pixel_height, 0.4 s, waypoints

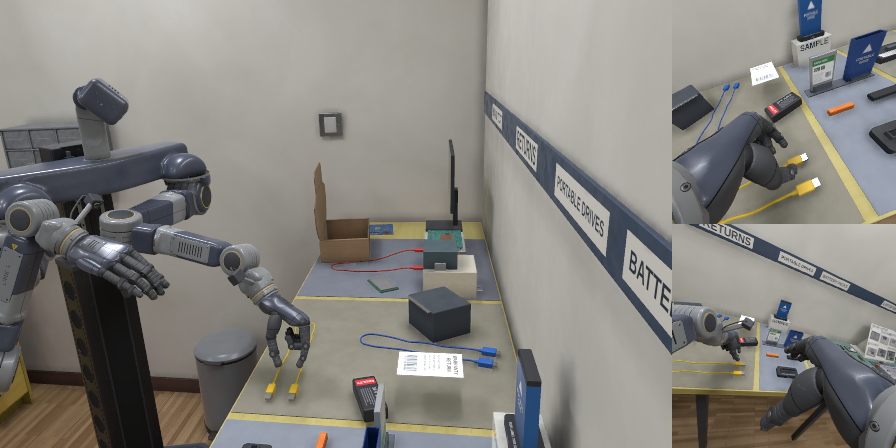R -385 395 925, 43 89 13, 80 -31 -51, 96, tips 15 -12 123, 21 106 124, 4 106 125, -13 107 122, -28 104 102. L -129 586 961, -5 91 -40, -99 0 14, 16, tips 15 -25 124, 15 -69 125, 6 -43 74, -10 -40 66, -22 -39 60. Base. Camera 656, -2 30 95, 100 6 0

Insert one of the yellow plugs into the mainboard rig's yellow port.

R142288261500500500500 L293386014500496500499t500500501i500500500m500500499r500500500l500500500 B500500500
